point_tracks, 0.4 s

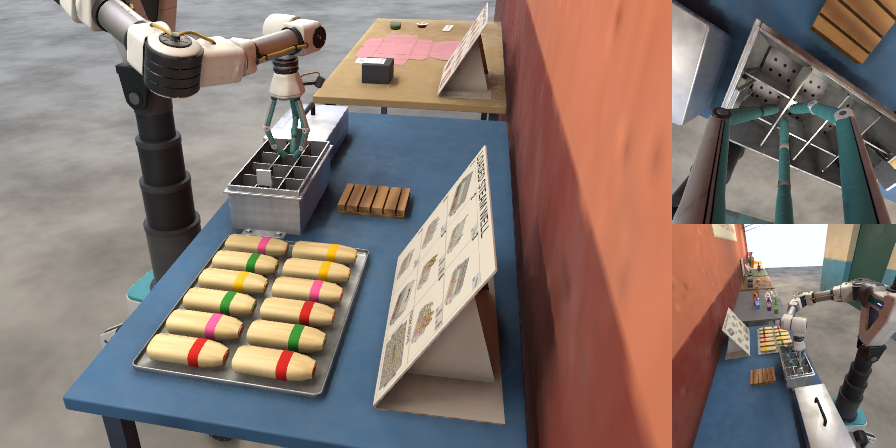R -112 -177 1515, 2 88 48, -21 47 -86, 18, tips 0 -16 199, 14 9 199, -13 8 199. Base. Camera 689, -1 -87 -49
0: (287.1, 104.8, 1.458)
1: (292.0, 148.9, 1.532)
2: (287.8, 154.6, 1.499)
3: (0.000, -0.016, 0.199)
4: (0.014, 0.009, 0.199)
5: (-0.013, 0.008, 0.199)
base: (0.000, 0.000, 0.000)

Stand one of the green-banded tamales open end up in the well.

0: (285.2, 73.3, 1.421)
1: (290.3, 119.9, 1.496)
2: (285.7, 125.3, 1.462)
4: (0.014, 0.009, 0.200)
